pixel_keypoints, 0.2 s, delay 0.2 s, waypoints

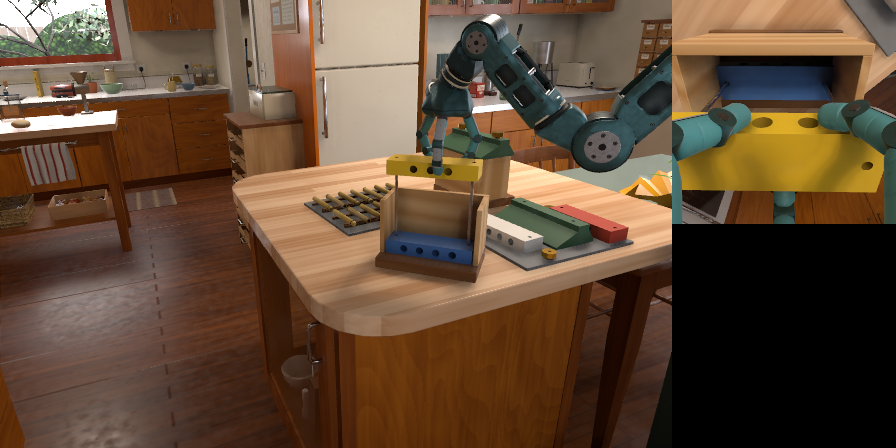R 216 -124 960, 1 93 35, 59 28 -76, 65, tips 0 -36 152, 32 18 151, -43 25 153. Base. Camera 1377, -3 -93 -37

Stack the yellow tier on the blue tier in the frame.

R609331508593416502619426514t500506499i490502499m519489496 B500500500
